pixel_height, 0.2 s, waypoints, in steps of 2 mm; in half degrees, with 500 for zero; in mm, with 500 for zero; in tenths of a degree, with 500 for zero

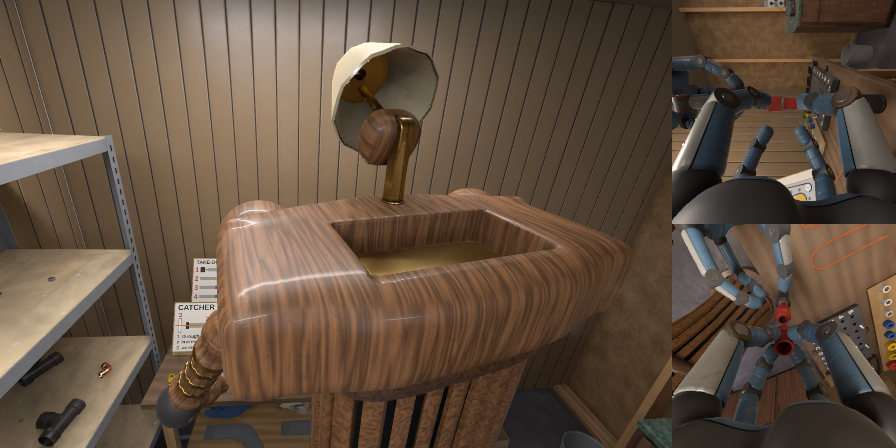R 90 860 924, 0 100 0, 95 0 33, 22, tips 0 -20 178, 21 0 178, 0 22 178, -21 0 178. L 22 955 927, 100 -1 7, 5 71 -70, 57, tips 0 38 179, 39 0 179, 0 -38 179, -38 0 179. Base. Camera 1127, 2 39 92, 100 -5 0

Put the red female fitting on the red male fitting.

R347338134500500500485t500512493i481500489m499480489r519499489 L333356086500500501500t500500500i500500500m500501500r500500500 B500500500
